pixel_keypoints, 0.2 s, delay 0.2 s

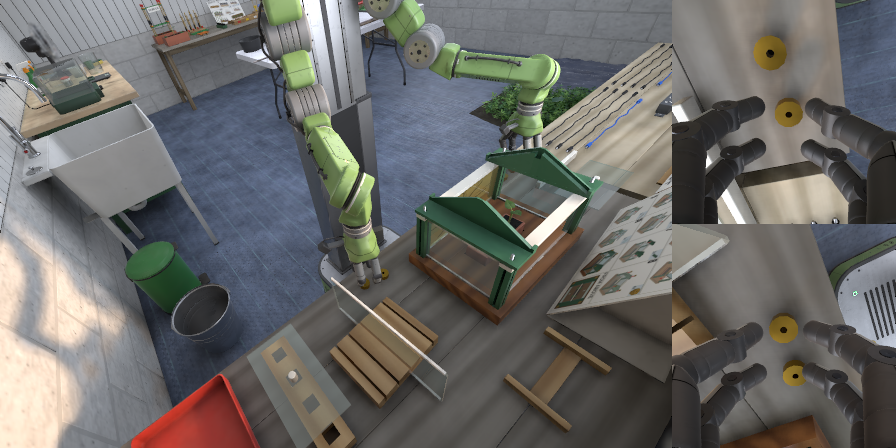R 70 117 749, 16 71 68, -23 -64 73, 29, tips 18 -23 146, 18 22 147, -18 22 147, -18 -22 147. L 566 -209 971, 17 71 68, -38 -59 71, 29, tips 18 23 147, 18 -22 147, -18 -22 147, -18 22 147. Base. Camera 661, -17 -72 -68

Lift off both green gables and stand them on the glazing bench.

R542480420548553424545526434t500499500i500502500m500502500r500498500 L695323404679376418690391405t500501500i500498500m500498500r500502500 B500500500
